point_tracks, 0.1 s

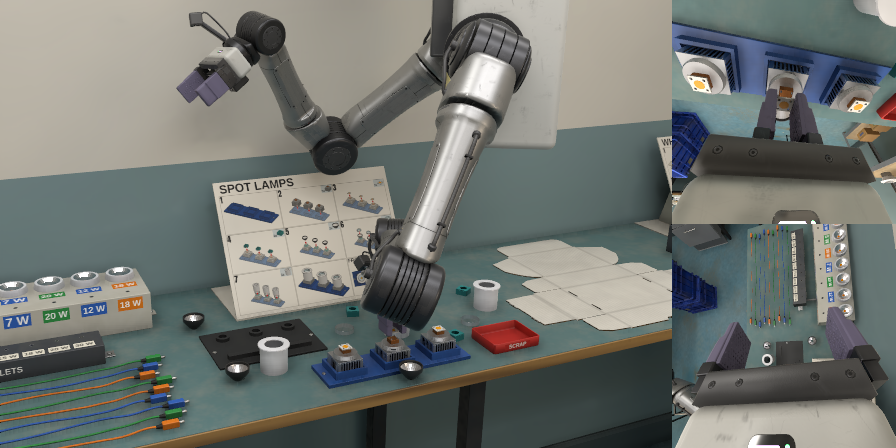R -261 -245 1547, -67 70 -23, -49 -18 85, 94. L 106 190 1555, -1 95 31, 91 -11 39, 19. Base. Camera 746, 1 -95 -31
0: (240.5, 50.2, 1.575)
1: (206.4, 93.6, 1.498)
2: (185.4, 90.7, 1.595)
10: (393.9, 264.5, 1.517)
11: (400.7, 322.5, 1.562)
12: (382.3, 325.9, 1.547)
base: (0.000, 0.000, 0.000)

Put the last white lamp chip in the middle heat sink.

0: (240.3, 50.1, 1.574)
1: (206.2, 93.5, 1.498)
2: (185.2, 90.6, 1.595)
10: (394.4, 266.7, 1.519)
11: (400.4, 324.7, 1.563)
12: (383.8, 327.7, 1.550)
